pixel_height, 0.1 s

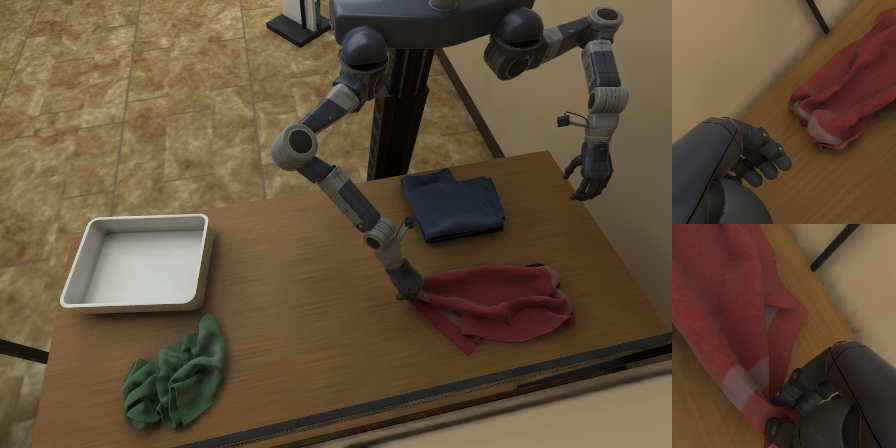R 191 1007 371, 0 100 0, 73 1 -69, 0, tips 18 44 123, 22 59 127, 4 52 125, -13 47 122, -28 49 110. L 663 838 611, 0 100 0, -2 0 100, 57, tips 15 -11 125, 21 -83 126, 4 -83 125, -13 -84 122, -28 -85 109. Base. Camera 1079, -1 86 50, 100 1 0

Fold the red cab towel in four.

R404286072500500500500t499515494i498482494m501494496r500500500l500500500 L570185242500500500501t500500500i500499499r500500500 B496464499
